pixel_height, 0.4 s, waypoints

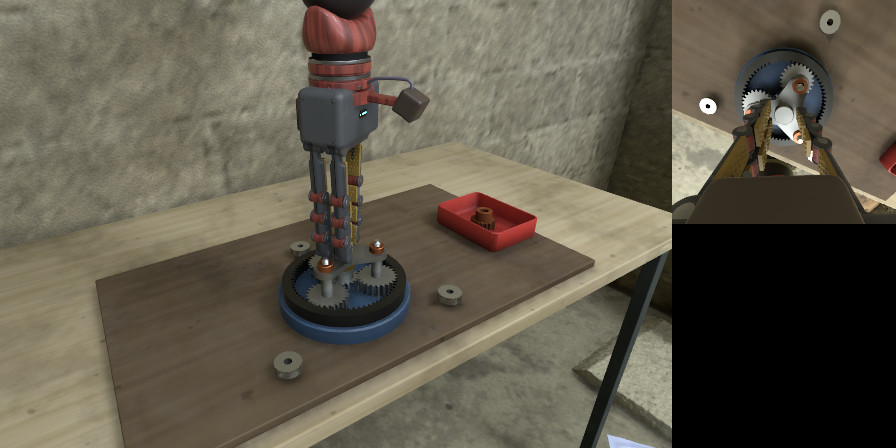R 0 258 464, -1 100 0, 48 0 88, 33. Base. Camera 367, -2 46 89, 100 3 0

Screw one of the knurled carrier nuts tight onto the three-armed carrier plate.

R349212140500496500509
